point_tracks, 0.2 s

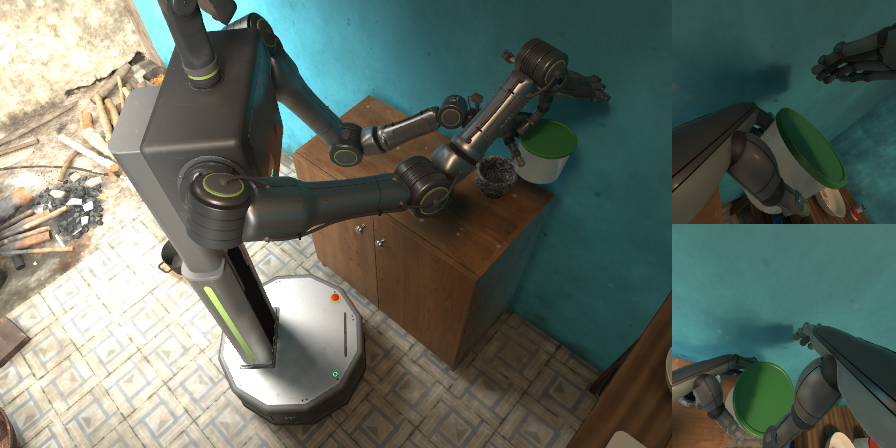R 514 -254 1125, 14 57 81, 86 -48 19, 114, tips 18 -42 127, 25 152 127, 5 153 128, -15 153 124, -37 148 100. L 524 -188 1218, 51 79 -33, -86 45 -24, 112, tips 17 10 147, 25 -120 149, 5 -118 149, -15 -116 145, -33 -115 126. Camera 2018, -10 -59 -80
0: (564.9, 74.2, 1.028)
1: (530.2, 128.4, 1.113)
2: (573.9, 103.4, 1.138)
3: (0.018, -0.042, 0.127)
4: (0.025, 0.152, 0.127)
5: (0.005, 0.153, 0.128)
6: (-0.015, 0.153, 0.124)
7: (-0.037, 0.148, 0.100)
10: (509.6, 115.9, 1.258)
11: (519.6, 160.3, 1.203)
12: (558.4, 138.9, 1.234)
13: (0.017, 0.010, 0.147)
14: (0.025, -0.120, 0.149)
15: (0.005, -0.118, 0.149)
16: (-0.015, -0.116, 0.145)
17: (-0.033, -0.115, 0.126)

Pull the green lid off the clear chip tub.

0: (564.8, 74.3, 1.027)
1: (530.1, 128.5, 1.112)
2: (573.8, 103.5, 1.137)
3: (0.018, -0.041, 0.127)
7: (-0.037, 0.149, 0.099)
10: (509.3, 116.1, 1.258)
11: (521.6, 159.3, 1.204)
12: (556.1, 140.2, 1.232)
13: (0.016, -0.023, 0.149)
14: (0.024, -0.095, 0.152)
15: (0.005, -0.105, 0.149)
16: (-0.015, -0.109, 0.145)
17: (-0.033, -0.116, 0.126)
